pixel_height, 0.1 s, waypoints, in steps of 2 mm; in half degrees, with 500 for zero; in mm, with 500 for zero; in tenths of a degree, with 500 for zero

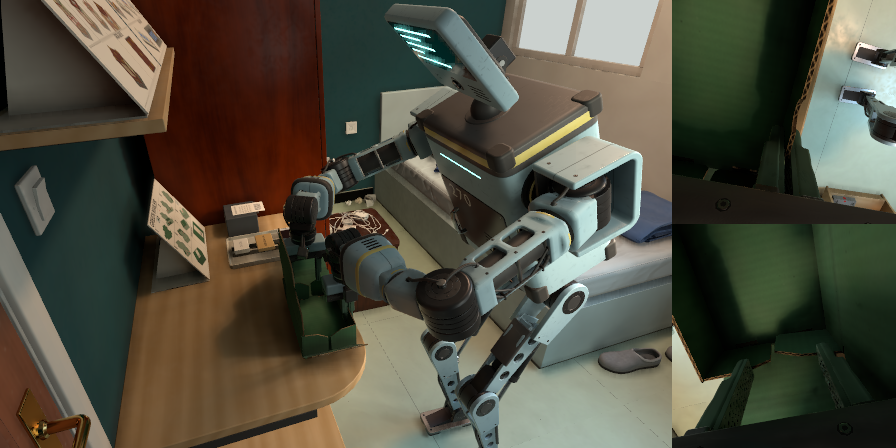R -105 684 928, -2 100 -1, -96 -2 -29, 60. L 7 719 814, 1 100 1, 96 -2 28, 3. Base. Camera 1517, -1 49 87, 100 3 0

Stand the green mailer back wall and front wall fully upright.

R306279412500500496499 L346314399499499501497 B500500500
